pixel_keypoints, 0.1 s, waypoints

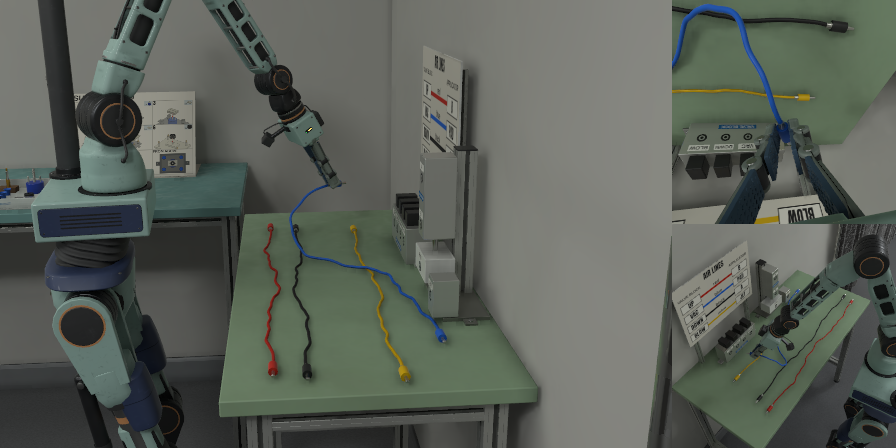R -13 -110 1903, 45 76 47, -44 -26 86, 14. Base. Camera 1469, -1 -96 -29

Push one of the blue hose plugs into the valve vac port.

R474386501501448501497444495 B499500500
